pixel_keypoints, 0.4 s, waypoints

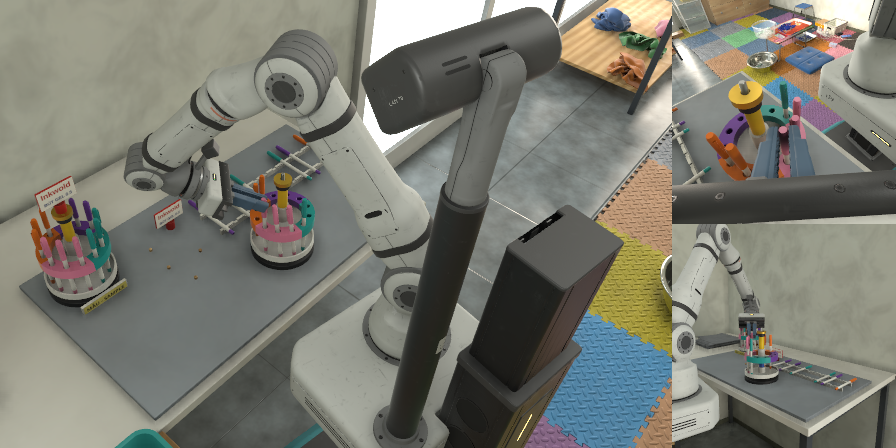R -145 -41 1239, 83 27 49, 19 70 -69, 9. Base. Camera 1033, 6 -71 -70

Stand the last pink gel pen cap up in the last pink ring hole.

R367442503424464502425477505 B500500500
